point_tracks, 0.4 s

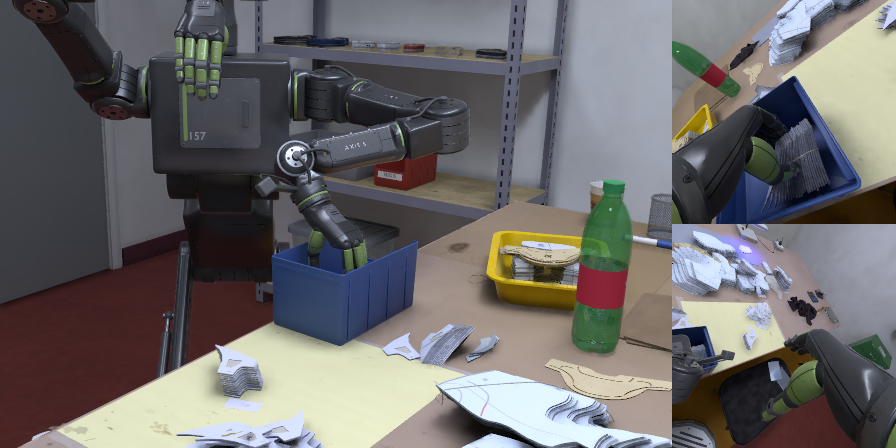R -198 -221 1292, -3 96 28, 5 29 -96, 96, tips 15 -12 123, 21 106 124, 4 106 125, -13 107 122, -28 104 102. L -6 104 1371, -6 97 23, -83 -17 53, 35, tips 16 -17 124, 21 -66 125, 4 -68 125, -12 -64 121, -28 -64 109. Camera 558, 2 -96 -28
0: (210.5, 8.5, 1.258)
1: (215.0, 81.5, 1.348)
2: (208.3, 90.2, 1.237)
3: (0.015, -0.012, 0.123)
4: (0.021, 0.106, 0.124)
5: (0.004, 0.106, 0.125)
6: (-0.013, 0.107, 0.122)
7: (-0.028, 0.104, 0.102)
10: (335.6, 215.6, 1.343)
11: (318.4, 280.6, 1.386)
12: (345.2, 287.6, 1.356)
13: (0.016, -0.017, 0.124)
14: (0.021, -0.066, 0.125)
15: (0.004, -0.068, 0.125)
16: (-0.012, -0.064, 0.121)
17: (-0.028, -0.064, 0.109)

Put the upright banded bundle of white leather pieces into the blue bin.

0: (210.5, 8.4, 1.258)
1: (215.1, 81.4, 1.348)
2: (208.3, 90.1, 1.237)
10: (335.5, 229.1, 1.350)
11: (321.8, 294.3, 1.389)
12: (341.4, 299.6, 1.367)
13: (0.017, -0.034, 0.121)
14: (0.021, -0.057, 0.122)
15: (0.005, -0.061, 0.123)
16: (-0.012, -0.062, 0.121)
